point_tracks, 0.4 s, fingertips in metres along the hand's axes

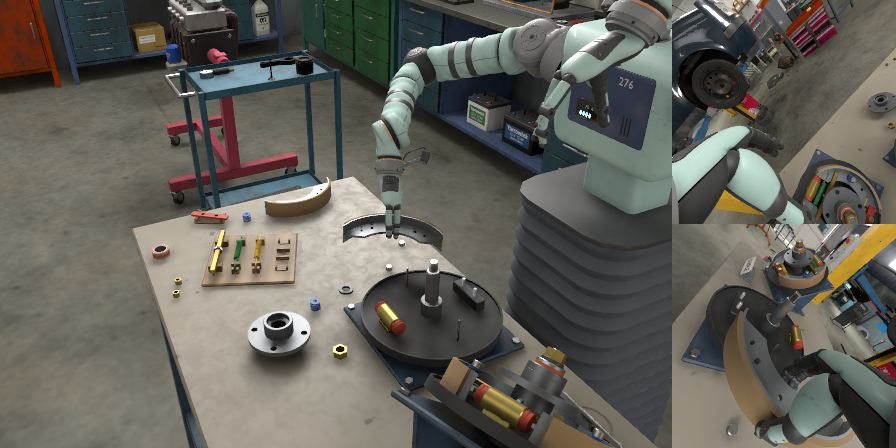R 125 7 1333, 3 85 53, -13 53 -84, 43, tips 13 10 105, 20 67 105, 5 66 105. L 285 -116 736, 3 86 51, 91 -24 34, 81, tips 13 10 103, 18 -89 104, 3 -90 105. Base. Camera 814, -3 -86 -51
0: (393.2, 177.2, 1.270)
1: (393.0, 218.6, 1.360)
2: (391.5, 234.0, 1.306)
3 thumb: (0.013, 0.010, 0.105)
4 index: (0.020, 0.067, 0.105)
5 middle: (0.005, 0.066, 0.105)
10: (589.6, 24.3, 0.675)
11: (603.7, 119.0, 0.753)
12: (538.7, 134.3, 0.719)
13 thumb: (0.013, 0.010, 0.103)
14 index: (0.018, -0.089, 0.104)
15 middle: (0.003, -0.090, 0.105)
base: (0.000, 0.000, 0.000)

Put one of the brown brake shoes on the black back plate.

0: (401.0, 186.7, 1.215)
1: (396.7, 231.4, 1.298)
2: (402.7, 243.7, 1.257)
3 thumb: (0.014, 0.030, 0.102)
4 index: (0.019, 0.057, 0.104)
5 middle: (0.005, 0.057, 0.103)
10: (590.2, 24.3, 0.675)
11: (604.1, 119.0, 0.753)
12: (539.1, 134.4, 0.719)
